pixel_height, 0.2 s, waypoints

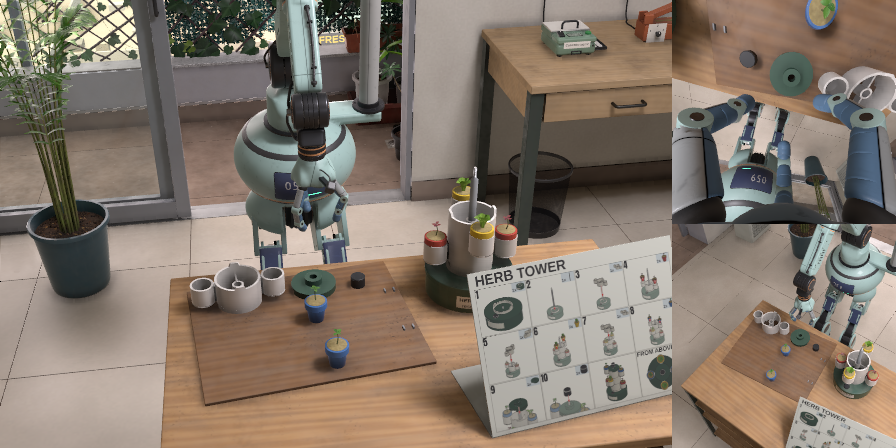R -68 953 1602, 1 100 1, -100 1 9, 74, tips 0 -45 146, 39 23 147, -39 23 147. Base. Camera 1142, -1 52 85, 100 2 0

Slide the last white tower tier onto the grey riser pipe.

R273233160506534480499t500500500i500499500m500500500 B500500500
